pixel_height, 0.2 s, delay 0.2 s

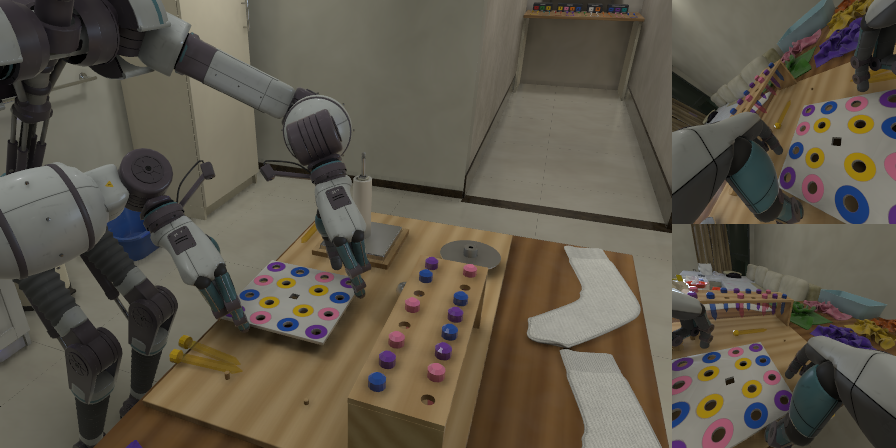R -174 517 718, 35 93 13, 38 -2 -92, 54, tips 22 8 153, 22 109 155, 9 54 93. L 16 509 798, 14 99 3, -38 3 92, 54, tips 22 -7 153, 22 -108 154, 8 -54 93. Base. Camera 571, 0 45 89, 100 1 0

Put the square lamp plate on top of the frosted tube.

R233308047499500499501t500500500i499500500m500500500 L347281046501500500501t500500500i500500500m500500500 B500500500
